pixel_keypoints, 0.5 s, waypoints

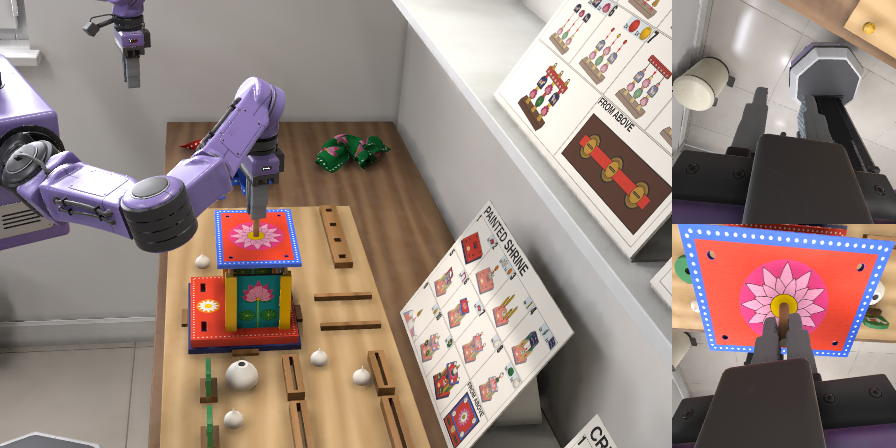R -146 -26 1558, -7 87 49, 40 48 -78, 11. L -476 -337 1971, -6 87 50, 40 48 -78, 32. Base. Camera 1012, 6 -87 -50

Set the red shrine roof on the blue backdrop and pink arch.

R421399504419483501422491506 L293208500 B500500500
